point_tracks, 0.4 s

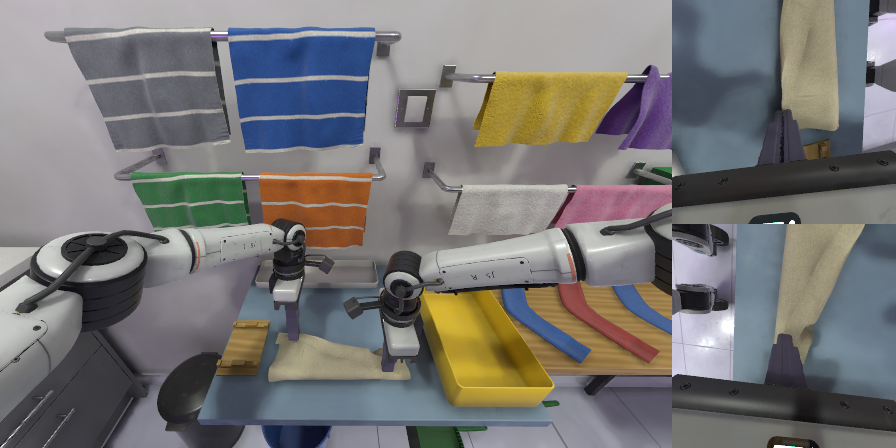R 111 301 540, 0 85 53, 0 -53 85, 0. L -102 265 611, 0 94 34, -1 34 -94, 2. Base. Head 0 32. Camera 577, 0 -85 -53
0: (393.5, 328.1, 0.477)
1: (387.5, 368.1, 0.531)
2: (385.9, 358.8, 0.548)
10: (290.3, 290.1, 0.570)
11: (292.3, 335.6, 0.600)
12: (293.8, 328.8, 0.621)
base: (0.000, 0.000, 0.000)
head: (-0.001, 0.557)

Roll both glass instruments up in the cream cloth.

0: (391.2, 319.8, 0.496)
1: (385.6, 359.3, 0.551)
2: (384.1, 350.4, 0.568)
10: (290.3, 290.1, 0.570)
11: (292.3, 335.3, 0.601)
12: (293.8, 329.1, 0.620)
